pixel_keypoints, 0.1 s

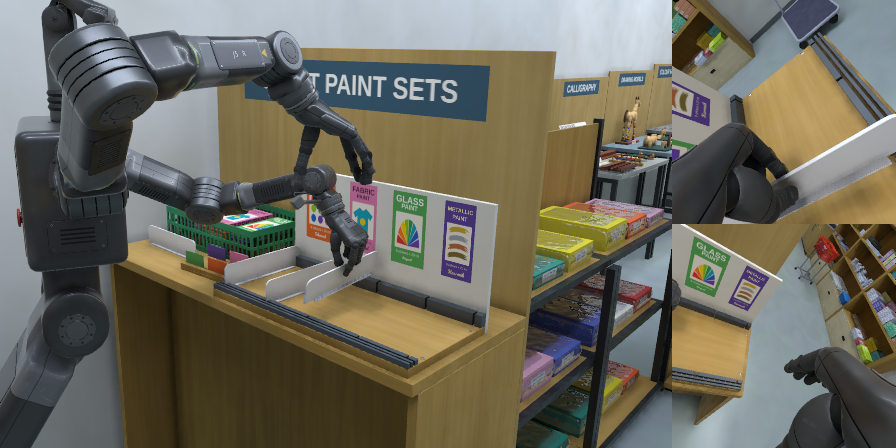R -11 -78 1088, -2 96 26, 91 -9 40, 96, tips 15 -12 123, 21 106 124, 4 106 125, -13 107 122, -28 104 102. L 20 109 1509, -8 92 38, -81 -28 51, 0, tips 15 -40 124, 16 -53 125, 7 -45 63, -10 -43 56, -22 -42 51. Base. Camera 613, 2 -97 -26

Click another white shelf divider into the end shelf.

R493324500 L514507504507573504514577504t504479491i504520491m500500500r500501500l500500500 B500500500
